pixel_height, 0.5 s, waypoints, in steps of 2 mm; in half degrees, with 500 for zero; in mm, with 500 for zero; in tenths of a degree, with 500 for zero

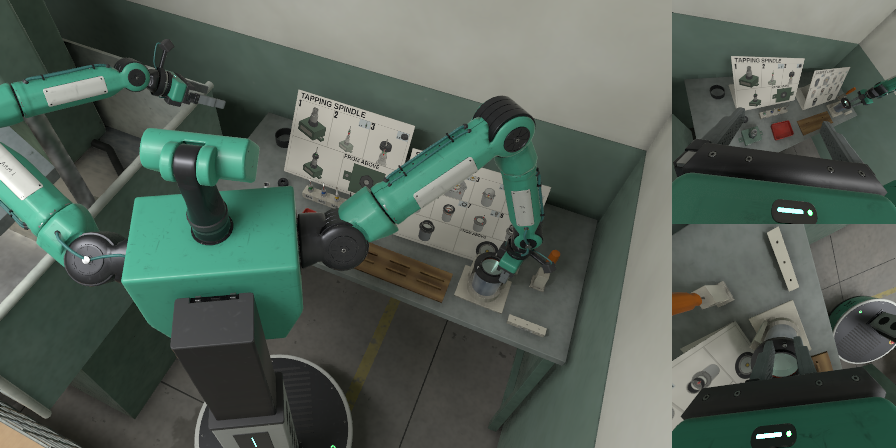R 474 1309 774, 0 100 -1, -61 -1 -79, 28. L -334 937 1099, 76 58 31, 53 -27 -80, 110. Base. Camera 2283, -1 81 59, 100 1 0

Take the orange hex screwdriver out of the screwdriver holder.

R512262516500500500515 L210095673 B500500500
